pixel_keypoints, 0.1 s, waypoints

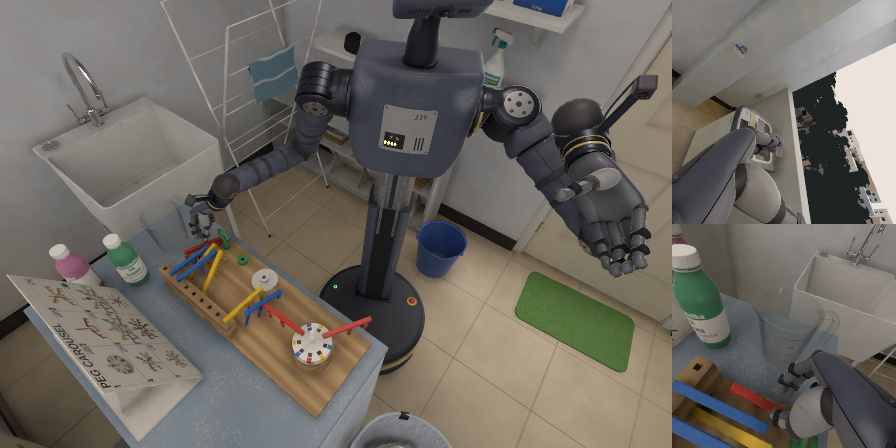R -423 38 1151, -12 90 42, -78 -34 52, 17, tips 15 31 125, 23 62 126, 7 63 126, -10 41 66, -21 39 59. L 332 4 462, -68 52 -51, -67 -72 16, 96, tips 15 12 123, 21 -106 124, 4 -106 125, -13 -107 122, -28 -104 102. Base. Camera 1003, 2 -65 -76

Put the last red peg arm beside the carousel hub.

R367471513370525515366520511t500501500i500499500m500499500l499500499 L786439499 B500500501
